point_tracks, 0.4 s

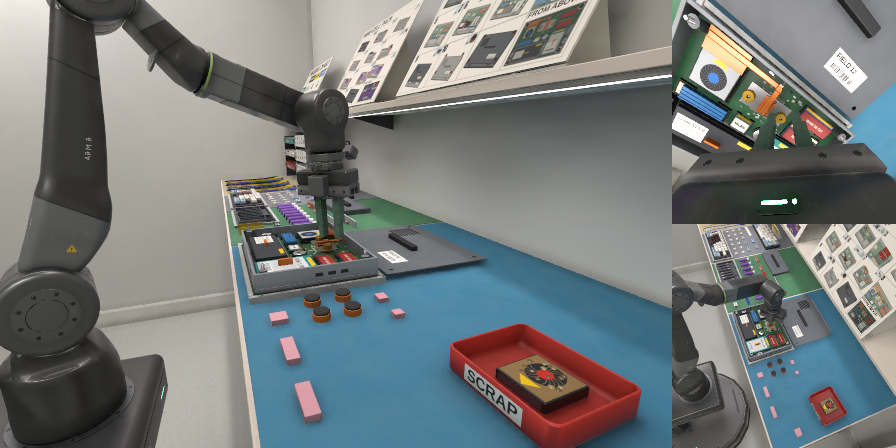R -9 13 723, 7 96 26, 87 7 -48, 23. Base. Camera 256, -3 -97 -24
0: (325.9, 168.3, 0.692)
1: (320.9, 228.9, 0.733)
2: (340.0, 230.6, 0.713)
base: (0.000, 0.000, 0.000)

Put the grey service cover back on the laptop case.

0: (358.8, 160.7, 0.723)
1: (354.8, 220.6, 0.757)
2: (375.8, 218.1, 0.754)
